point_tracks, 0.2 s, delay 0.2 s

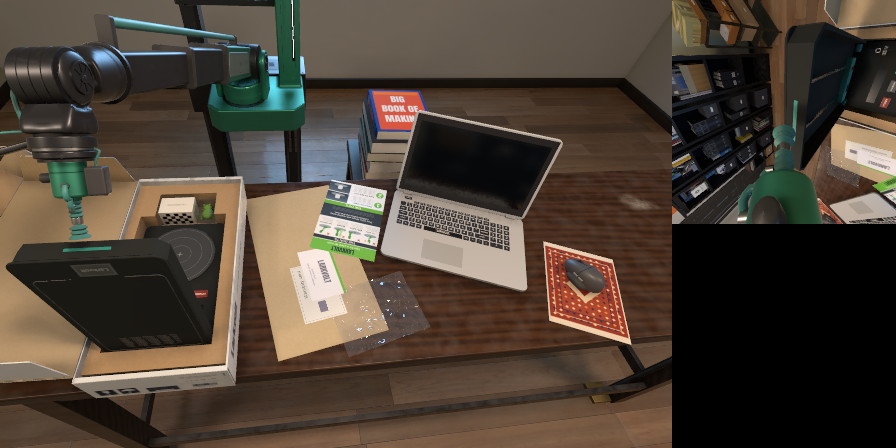R -330 18 470, 2 98 22, -35 -20 91, 40. Camera 812, 6 -64 -77
0: (62.6, 141.3, 0.444)
1: (72.3, 242.3, 0.443)
2: (85.7, 231.5, 0.497)

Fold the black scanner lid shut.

0: (70.0, 152.4, 0.459)
1: (79.4, 250.2, 0.457)
2: (91.6, 238.8, 0.512)
